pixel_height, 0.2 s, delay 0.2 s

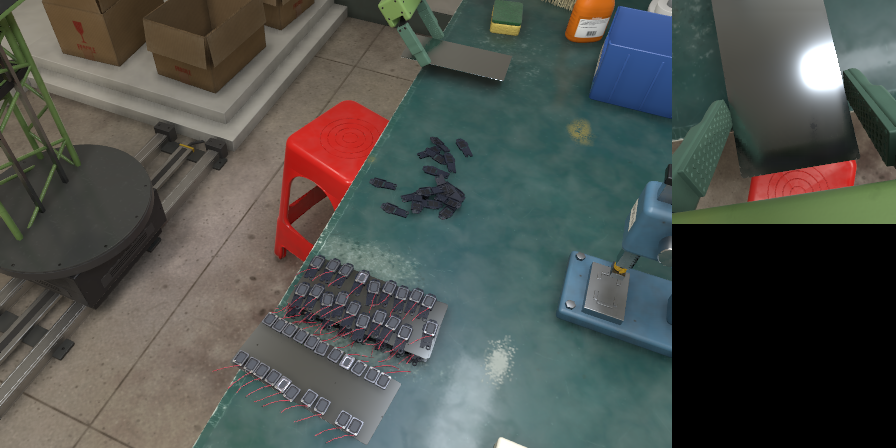R 195 646 1033, 57 79 -23, -37 0 -93, 92. Base. Camera 695, 0 76 65, 100 0 0

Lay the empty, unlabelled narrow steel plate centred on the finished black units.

R455048056500504499488 B500500500
